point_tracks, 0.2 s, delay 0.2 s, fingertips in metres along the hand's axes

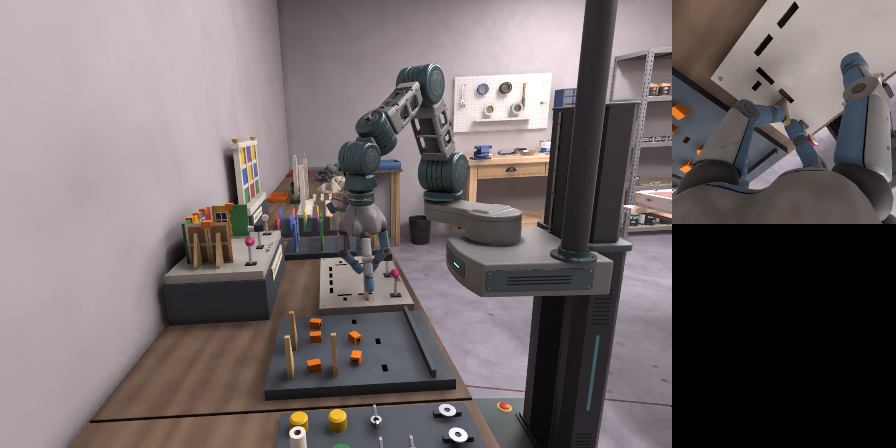R 68 103 914, 7 95 32, 100 -8 2, 7, tips 0 -11 156, 97 0 156, 0 15 157, -98 0 155. Base. Camera 402, -5 -97 -24
0: (361.1, 218.3, 0.876)
1: (357.8, 266.2, 0.913)
2: (368.9, 265.4, 0.914)
3 thumb: (0.000, -0.011, 0.156)
4 index: (0.097, 0.000, 0.156)
5 middle: (0.000, 0.015, 0.157)
6 ring: (-0.098, 0.000, 0.155)
base: (0.000, 0.000, 0.000)

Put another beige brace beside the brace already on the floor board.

0: (360.4, 208.9, 0.864)
1: (352.6, 258.2, 0.902)
2: (372.8, 256.6, 0.903)
3 thumb: (0.000, -0.024, 0.157)
4 index: (0.117, 0.000, 0.143)
5 middle: (0.000, 0.023, 0.158)
6 ring: (-0.117, 0.000, 0.144)
